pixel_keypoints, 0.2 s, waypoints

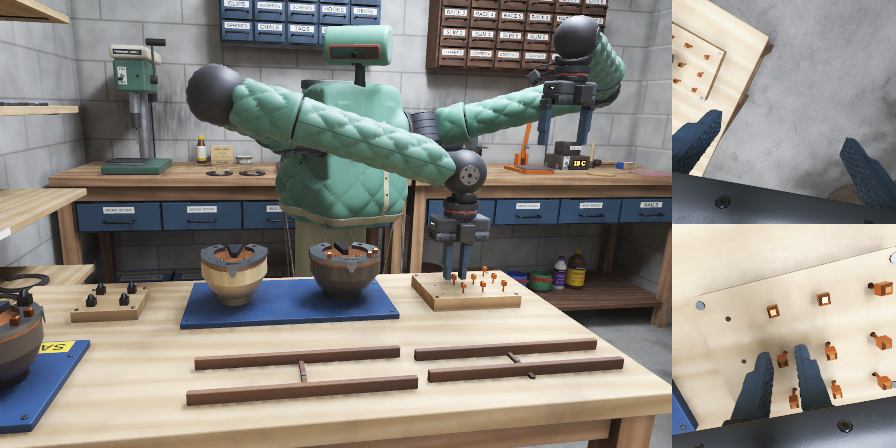R 245 101 988, -2 97 24, 99 -1 16, 22. L 496 -185 1048, -2 97 24, 90 -8 42, 110. Base. Camera 1198, 2 -97 -24

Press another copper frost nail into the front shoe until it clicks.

R622487499 L732288500 B500500500
